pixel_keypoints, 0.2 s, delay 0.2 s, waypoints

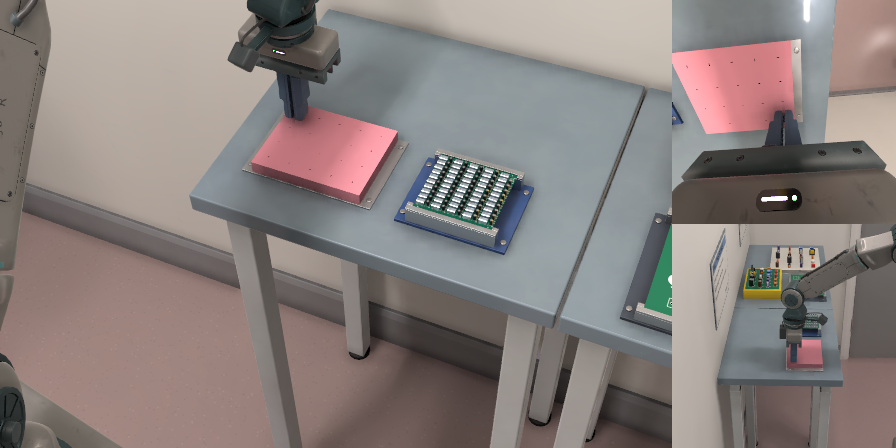R -50 -146 1210, 5 65 76, -90 -29 32, 3. Camera 1651, -5 -65 -76

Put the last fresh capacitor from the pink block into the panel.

R450201494466321495452315494
